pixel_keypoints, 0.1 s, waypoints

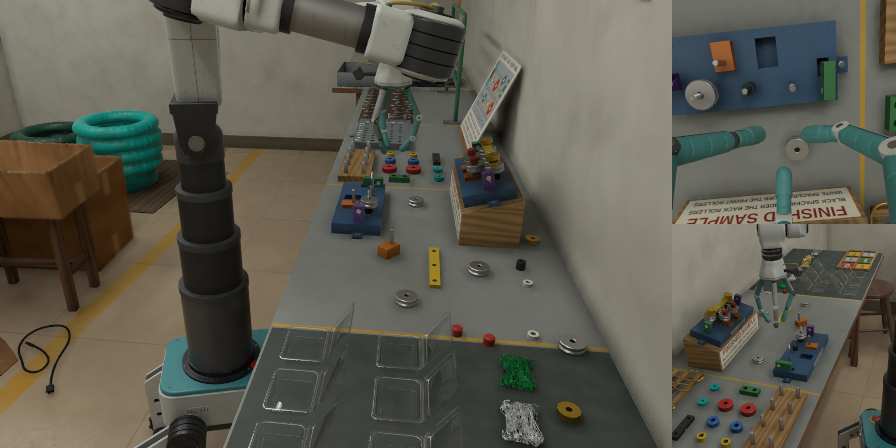R 132 -184 1313, 2 91 42, 68 -32 66, 37, tips 0 -25 199, 21 12 200, -22 13 199. Base. Camera 544, 0 -91 -42

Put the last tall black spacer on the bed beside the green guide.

R607320399592406403614398401t500501501i501500500m501500500 B500500500
